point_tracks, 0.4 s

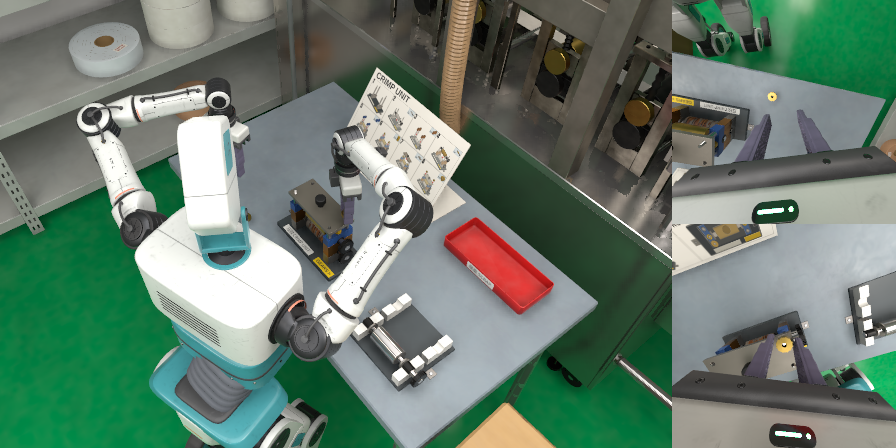R 29 -29 1637, -1 64 77, 16 76 -63, 37. L -290 -158 1724, 0 64 77, -84 -41 34, 49. Base. Camera 1422, 0 -64 -77
0: (346.7, 180.8, 1.545)
1: (343.9, 204.1, 1.655)
2: (347.6, 220.2, 1.619)
10: (225.1, 134.4, 1.631)
11: (221.4, 161.9, 1.736)
12: (240.8, 171.3, 1.712)
base: (0.000, 0.000, 0.000)

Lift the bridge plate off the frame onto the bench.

0: (346.8, 180.9, 1.545)
1: (345.2, 209.4, 1.644)
2: (346.5, 215.0, 1.631)
10: (225.2, 134.5, 1.631)
11: (221.5, 161.9, 1.736)
12: (240.9, 171.3, 1.712)
